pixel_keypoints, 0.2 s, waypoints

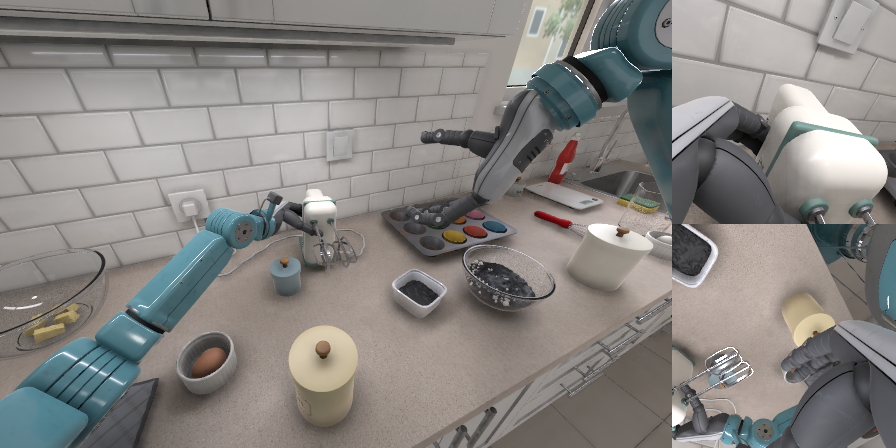R 121 -66 351, -67 -7 74, -16 99 -4, 91, tips 15 -6 124, 21 100 125, 4 99 125. L -55 -4 650, 84 27 48, 30 50 -81, 68, tips 11 -4 125, 20 -86 126, 4 -87 125. Base. Head 0 31. Camera 465, 0 -85 -52

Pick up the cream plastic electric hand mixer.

R696414493593369494582484495t500500500i500500500m500501500 L429453461480487471473466456t506459495i500532494m501520496 B500500500
